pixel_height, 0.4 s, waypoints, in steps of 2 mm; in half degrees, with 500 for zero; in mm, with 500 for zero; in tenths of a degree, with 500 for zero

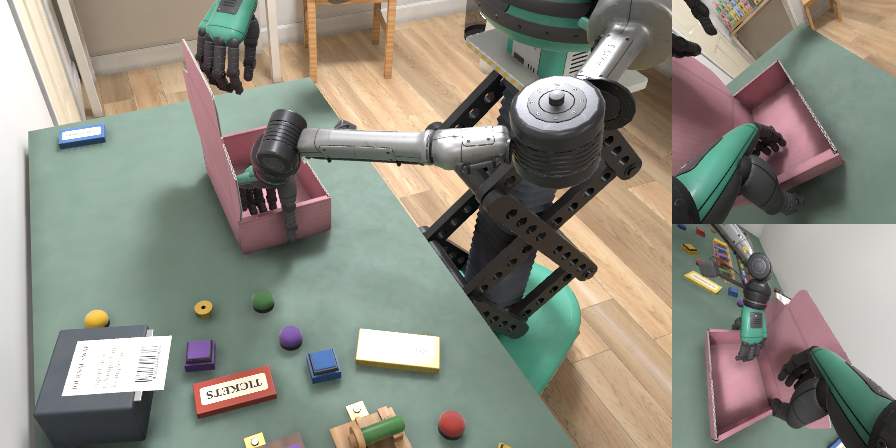R -153 489 877, 0 100 0, -37 0 -93, 26, tips 15 28 124, 21 69 125, 4 69 125, -13 69 121, -28 70 109. L -91 650 718, 7 99 -10, 46 -12 -88, 73, tips 15 -3 124, 21 -91 125, 4 -91 125, -13 -92 122, -27 -93 108. Base. Camera 1482, 0 68 74, 100 0 0

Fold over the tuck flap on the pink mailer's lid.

R232056523501536499494t500503500i500498500m500497500r500497500l500498500 L279221412499497500511t500506500i500495500m501494500r500494500l500496499
